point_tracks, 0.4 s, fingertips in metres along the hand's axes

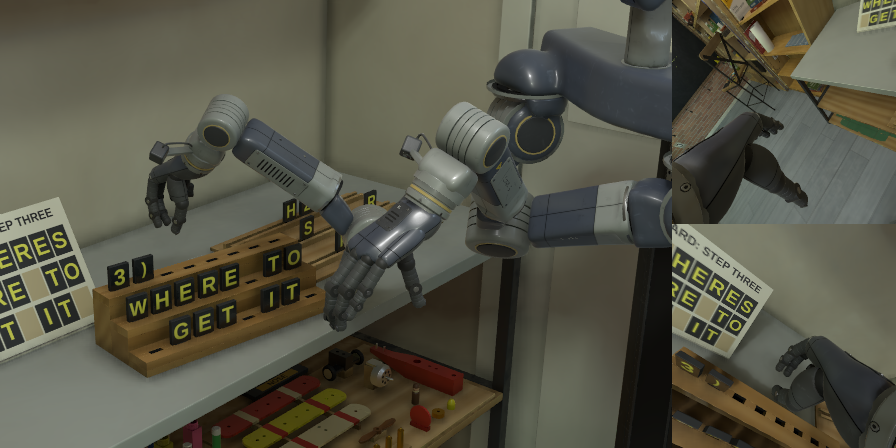R -278 -2 1867, -8 91 40, -70 -34 63, 20, tips 15 29 124, 24 65 125, 6 65 125, -10 40 65, -22 39 59. L 49 101 1370, -2 93 36, 91 -13 39, 96, tips 15 12 123, 21 -106 124, 4 -106 125, -13 -107 122, -28 -104 102. Base. Camera 843, 2 -93 -36
0: (169.2, 154.1, 1.818)
1: (175.4, 225.7, 1.854)
2: (160.8, 217.5, 1.880)
3 thumb: (0.015, 0.029, 0.124)
4 index: (0.024, 0.065, 0.125)
5 middle: (0.006, 0.065, 0.125)
6 ring: (-0.010, 0.040, 0.065)
7 little: (-0.022, 0.039, 0.059)
10: (378.1, 213.4, 1.327)
11: (416.7, 297.9, 1.393)
12: (331.8, 313.2, 1.347)
13 thumb: (0.015, 0.012, 0.123)
14 index: (0.021, -0.106, 0.124)
15 middle: (0.004, -0.106, 0.125)
16 ring: (-0.013, -0.107, 0.122)
17 little: (-0.028, -0.104, 0.102)
base: (0.000, 0.000, 0.000)

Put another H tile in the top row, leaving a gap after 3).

0: (198.9, 146.4, 1.905)
1: (204.6, 214.7, 1.941)
2: (189.7, 207.1, 1.966)
3 thumb: (0.015, 0.030, 0.124)
4 index: (0.024, 0.064, 0.125)
6 ring: (-0.010, 0.040, 0.066)
7 little: (-0.021, 0.039, 0.060)
10: (378.1, 213.7, 1.327)
11: (416.6, 298.2, 1.393)
12: (331.6, 313.5, 1.347)
